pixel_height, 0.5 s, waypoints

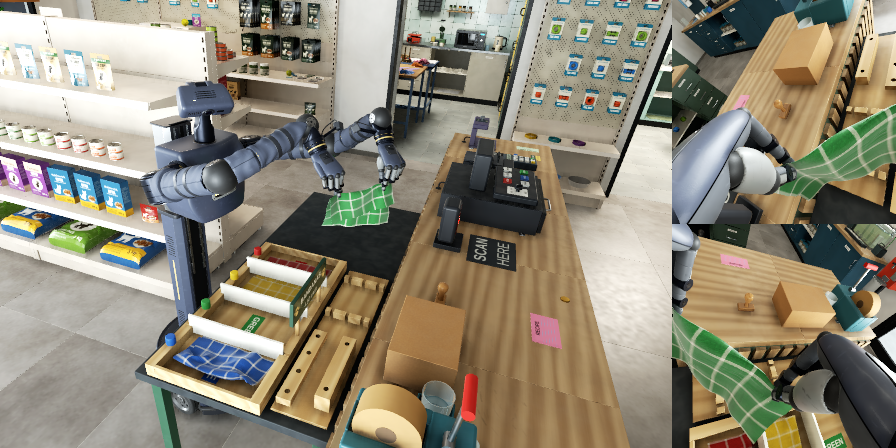R 34 565 1222, 16 98 11, 55 0 -83, 0, tips 14 43 125, 17 54 126, 7 45 63, -10 43 56, -22 42 51. L 187 565 1288, -6 100 -3, -44 0 90, 0, tips 13 -39 125, 17 -51 126, 6 -45 63, -10 -43 56, -22 -42 51. Base. Camera 929, 3 49 87, 100 -5 0

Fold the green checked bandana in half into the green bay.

R336191365500500500501t503526489i504473488m500500500r500500500l501499500 L382185365500500500500t504473489i505525488m500500500r500500500l500500500 B500500320
